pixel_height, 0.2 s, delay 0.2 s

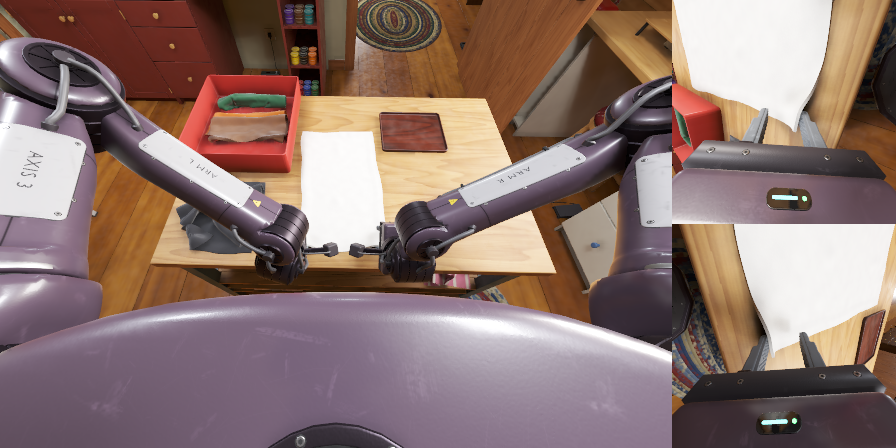R 117 575 259, -6 81 59, 0 -59 81, 44. L -86 575 260, 7 80 59, 0 59 -81, 44. Base. Head 0 63. Camera 607, 0 89 46, 100 0 0

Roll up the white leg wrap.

R381239041500500500503 L302238040500500500503 B500500500
